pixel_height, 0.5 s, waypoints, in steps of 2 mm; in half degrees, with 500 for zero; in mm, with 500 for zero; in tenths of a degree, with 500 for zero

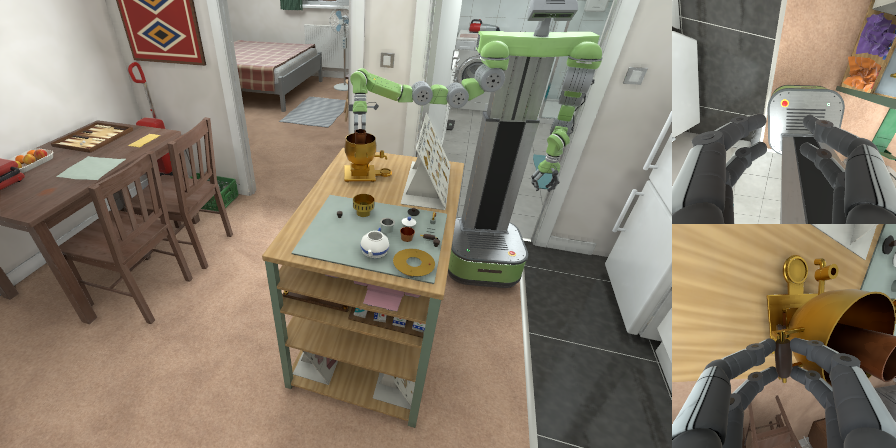R 104 757 1814, -1 91 -41, -3 -41 -91, 13, tips 18 -15 146, 18 14 146, -18 14 146, -18 -14 146. L 1031 1023 1722, 0 100 0, -99 0 14, 40, tips 18 28 146, 18 -28 146, -18 -28 146, -18 28 146. Base. Camera 1794, -1 58 81, 100 2 0

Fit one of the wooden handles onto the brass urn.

R359133515500500500487t500506498i501491497m501492497r501510496 L542186385500500500499t500500500i500500500m500500500r500500500 B500500500
